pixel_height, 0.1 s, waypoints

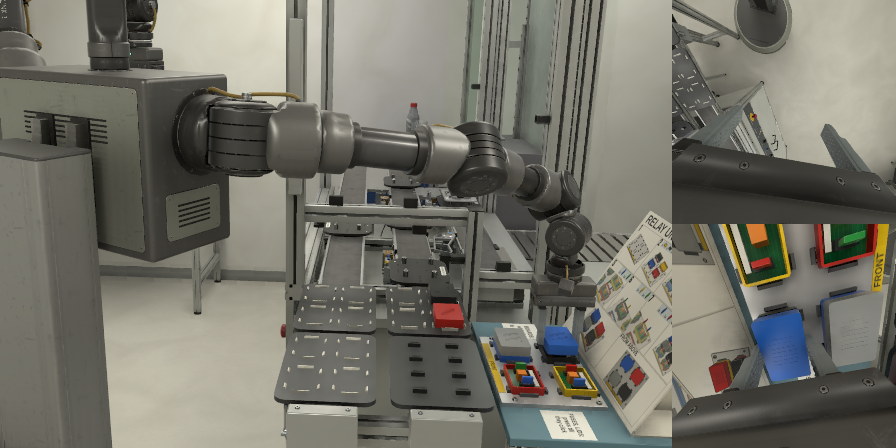R 438 560 1256, 0 100 0, -100 0 5, 55. L -432 161 1590, 0 100 0, -84 0 54, 110. Base. Camera 598, 1 26 97, 100 -2 0

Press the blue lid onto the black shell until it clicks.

R556341029500499500490 L139102437 B500500501
